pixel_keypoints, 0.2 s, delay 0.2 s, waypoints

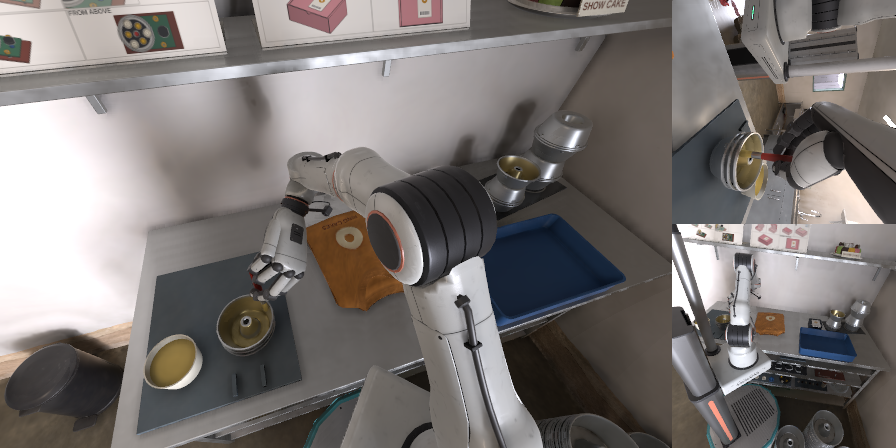R -177 148 642, -67 68 31, 35 65 -67, 7, tips 21 50 176, 33 79 178, 9 78 178, -15 61 79, -32 59 72. Base. Head 26 50. Camera 1645, 0 -64 -77

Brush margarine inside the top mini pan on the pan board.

R459593442425637443427649450t503525491i497486495m500491496r501499500l501499500 B500500500 E498499
